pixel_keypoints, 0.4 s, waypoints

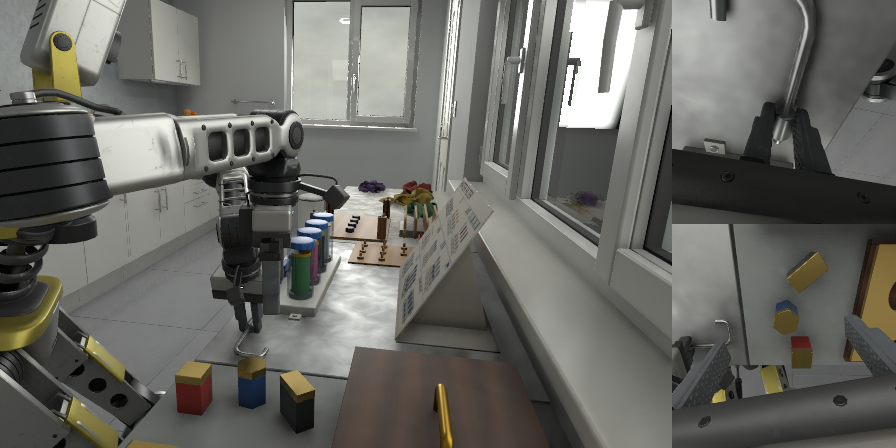R -86 87 631, -3 97 24, 7 24 -97, 110. L -165 195 881, 2 88 47, -98 -7 17, 18. Base. Camera 420, 3 -97 -24

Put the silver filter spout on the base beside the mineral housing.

L400527509399610494408611500
